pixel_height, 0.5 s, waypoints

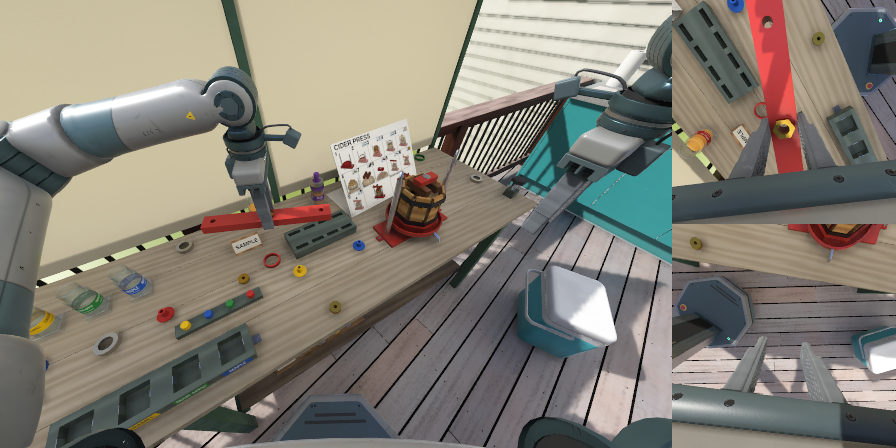R 373 289 288, 0 100 0, 86 0 51, 49. L -161 374 380, 0 100 0, 16 0 -99, 38. Base. Head -1 46. Camera 664, 0 72 69, 100 0 0

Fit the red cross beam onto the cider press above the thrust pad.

R541219375500500500500 L360199344500516500490 B500500500
